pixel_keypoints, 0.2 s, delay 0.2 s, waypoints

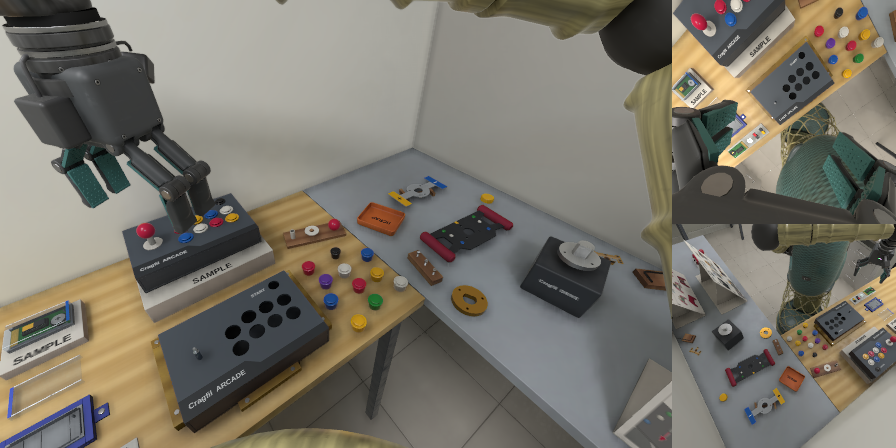R -207 -20 333, 0 76 65, 94 22 -26, 112. Base. Camera 575, 0 -76 -65

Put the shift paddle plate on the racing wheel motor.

R304305580311439580389488541
